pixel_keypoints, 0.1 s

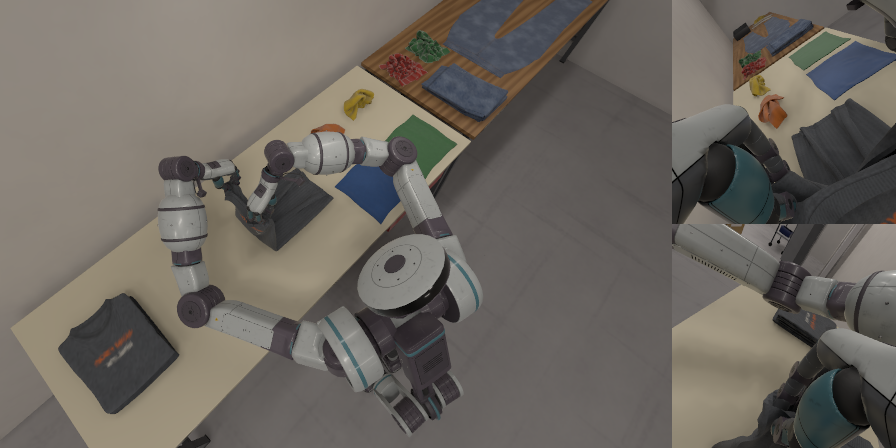R -255 -28 1243, -4 45 89, -68 64 -36, 1, tips 22 49 151, 30 71 154, 6 70 153. L -399 -145 1298, 1 40 92, -68 67 -29, 0, tips 22 -50 151, 29 -69 154, 6 -69 153. Base. Camera 2178, 2 -43 -90

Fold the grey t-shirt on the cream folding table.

R430454508436479506433482509t501506498i500496499m501498499 L391409508398438507402433507t500494498i500505498m500500500 B500500500
